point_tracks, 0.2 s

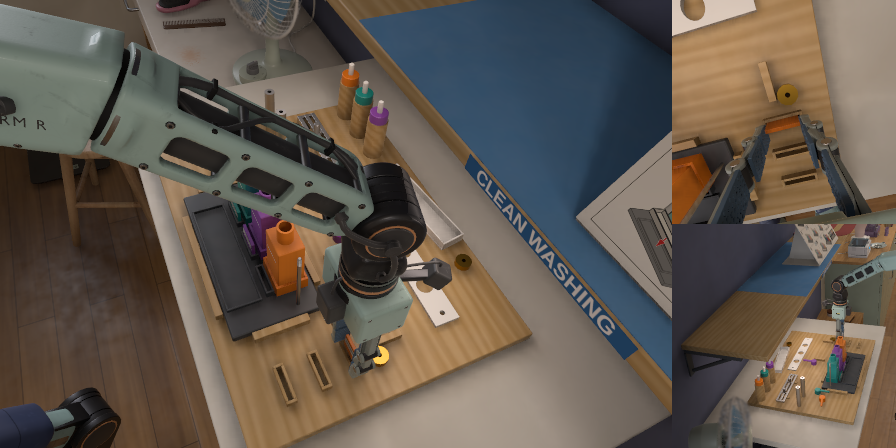R 19 164 656, -8 62 78, 42 73 -54, 42. Base. Camera 671, 8 -62 -78
0: (360.3, 301.2, 0.562)
1: (339.7, 326.5, 0.673)
2: (360.0, 367.0, 0.639)
base: (0.000, 0.000, 0.000)

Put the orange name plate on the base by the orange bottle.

0: (360.1, 293.4, 0.549)
1: (340.6, 323.3, 0.657)
2: (358.4, 358.6, 0.628)
